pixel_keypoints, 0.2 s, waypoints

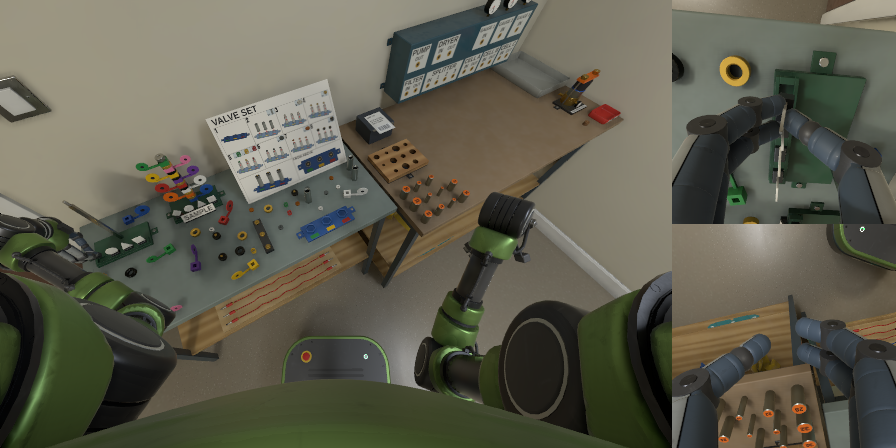R 391 70 693, 0 50 87, -93 33 -18, 20, tips 0 -19 145, 12 18 147, -12 18 147. L -739 86 757, 0 50 86, -50 -75 44, 0, tips 0 7 145, 12 -7 146, -12 -8 146. Base. Head 0 60. Camera 1551, 0 -50 -87

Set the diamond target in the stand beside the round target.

R666505500648532501634541499t500500500i500501500m500501500 L214513501253537501254545501t500489494i500510495m500509496 B500500500
